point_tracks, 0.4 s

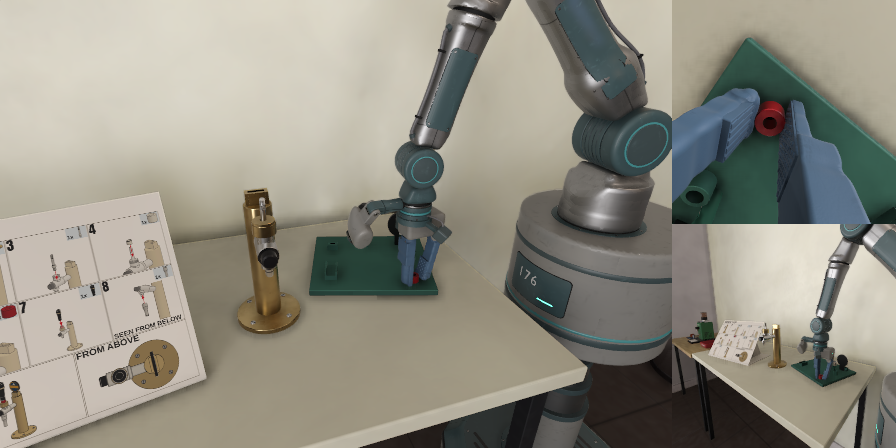R 155 113 849, 1 90 43, -93 16 -32, 21. Base. Camera 497, -2 -90 -43
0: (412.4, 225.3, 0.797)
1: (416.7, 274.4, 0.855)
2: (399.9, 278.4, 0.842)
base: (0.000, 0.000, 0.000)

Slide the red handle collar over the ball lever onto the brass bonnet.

0: (402.7, 199.3, 0.757)
1: (407.0, 252.7, 0.815)
2: (391.0, 256.3, 0.802)
